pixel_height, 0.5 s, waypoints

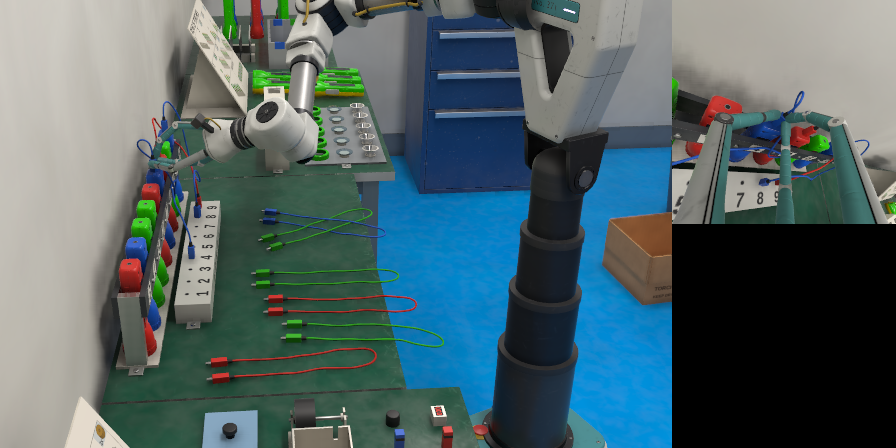R -360 662 1581, -87 38 31, 25 -22 94, 5, tips 0 -12 198, 3 6 197, -5 6 197. Base. Camera 863, 0 45 89, 100 0 0

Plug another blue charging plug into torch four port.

R156160198500501497501t500499500i501500500m499501500 B500500500
